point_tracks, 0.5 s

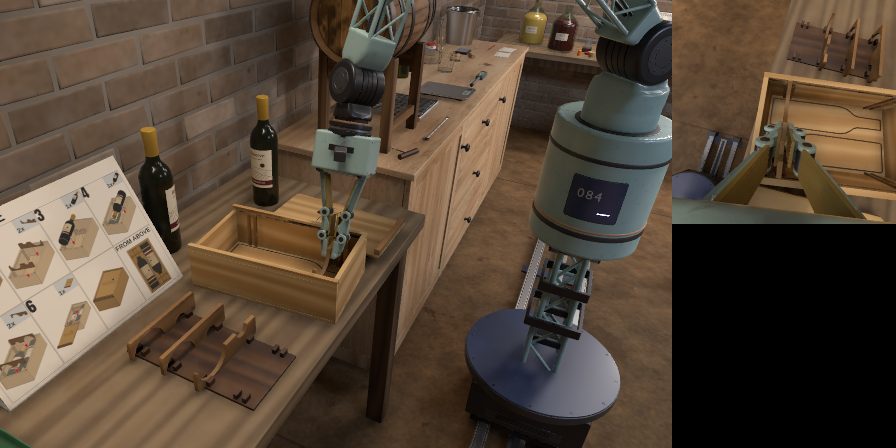R -8 48 1124, -15 97 21, -94 -20 28, 7. Camera 730, 3 -86 -52
0: (339.6, 190.3, 1.099)
1: (337.1, 247.0, 1.120)
2: (325.2, 244.2, 1.128)

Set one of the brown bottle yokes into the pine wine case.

0: (338.8, 215.4, 1.130)
1: (334.7, 269.7, 1.152)
2: (326.1, 267.6, 1.158)
